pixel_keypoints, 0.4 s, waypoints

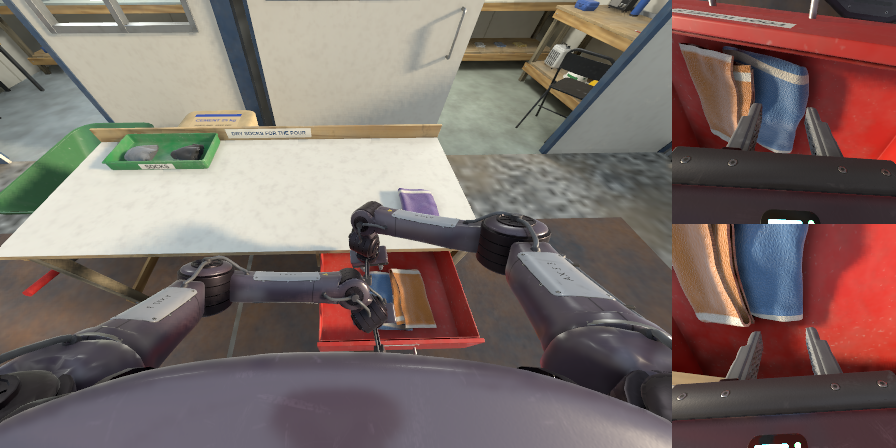R 126 150 779, 24 49 84, -97 14 19, 46. L 127 281 687, 26 39 88, -96 16 21, 46. Base. Head 0 54. Camera 1507, 0 -58 -81

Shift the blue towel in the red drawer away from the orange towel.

R527562607540577593523579593 L529644621525646602544643603 B500500500
